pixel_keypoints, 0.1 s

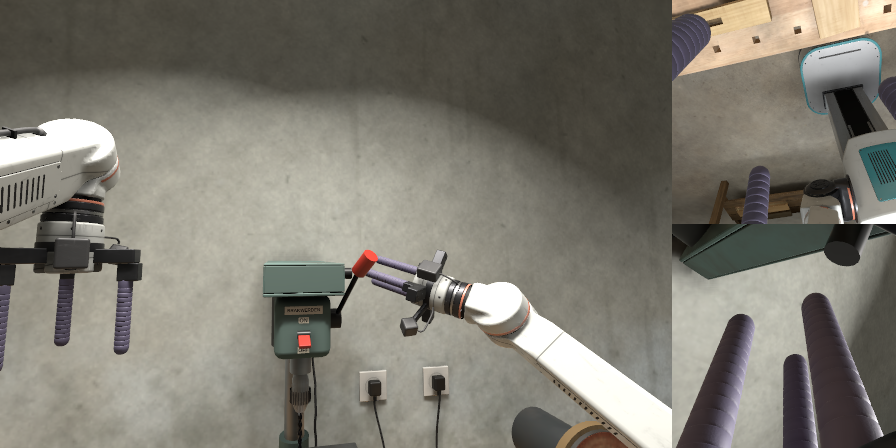R 82 99 669, -79 -20 58, -59 -3 -81, 37. L -342 155 403, 0 99 -10, 98 2 19, 116. Camera 1498, 0 -99 10

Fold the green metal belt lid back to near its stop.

R598605476544571460532582453 L236539499288679500164687500
